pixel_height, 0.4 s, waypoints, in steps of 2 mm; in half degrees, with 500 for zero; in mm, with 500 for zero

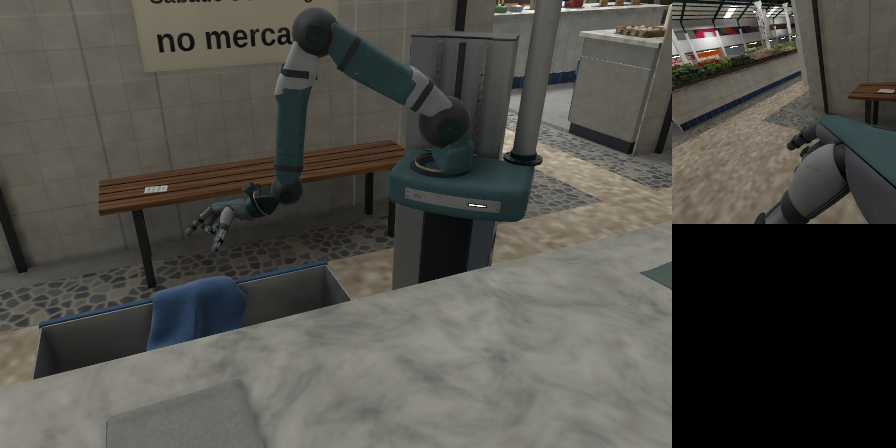R -325 589 1068, -58 58 -56, -70 0 72, 72, tips 15 -12 123, 15 106 123, 6 44 74. Camera 1392, 0 46 89, 100 1 0

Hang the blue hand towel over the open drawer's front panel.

R202238401500500500499t500500500i500500500m500500500
